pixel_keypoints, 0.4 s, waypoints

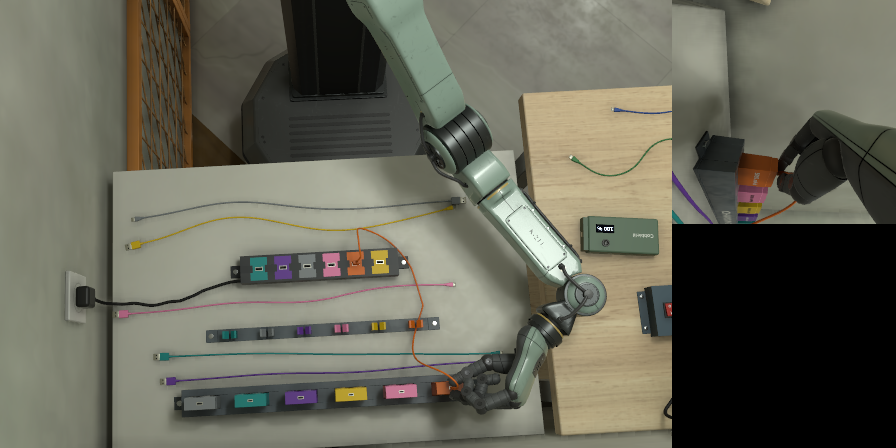R 212 283 1280, -94 20 29, 3 87 -50, 0, tips 12 46 147, 23 66 150, 8 54 76, -16 62 117. Base. Camera 2269, 0 -20 -98

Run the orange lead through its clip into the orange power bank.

R711721491639722492642749488t507488502i498511499m500500509r503486466 B500500500
